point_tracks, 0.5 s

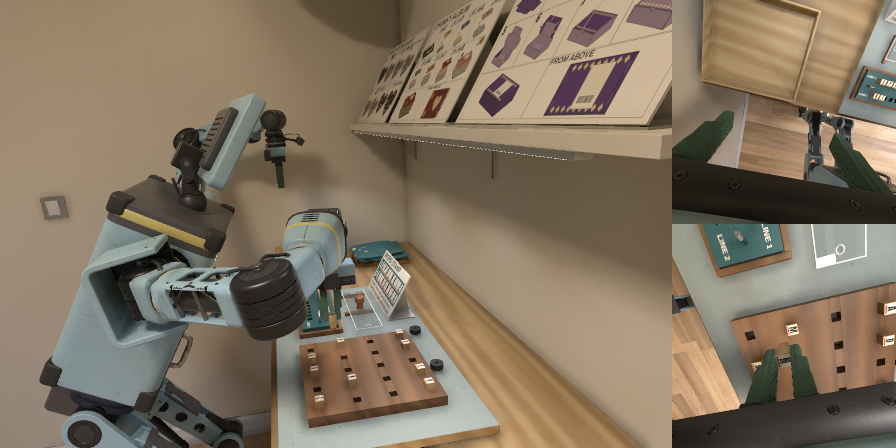R -9 202 968, 8 97 24, 99 -11 12, 16. L -191 -144 1482, 8 97 24, 16 23 -96, 110. Base. Camera 554, -8 -97 -24
0: (326.7, 262.5, 0.940)
1: (323.1, 314.1, 0.966)
2: (338.8, 311.9, 0.970)
10: (275.7, 146.1, 1.453)
11: (280.3, 183.9, 1.419)
12: (278.9, 178.9, 1.544)
base: (0.000, 0.000, 0.000)

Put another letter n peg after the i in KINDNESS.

0: (312.9, 247.8, 1.051)
1: (313.2, 294.0, 1.079)
2: (321.1, 293.0, 1.081)
10: (275.6, 146.0, 1.453)
11: (280.2, 183.8, 1.419)
12: (278.9, 178.8, 1.544)
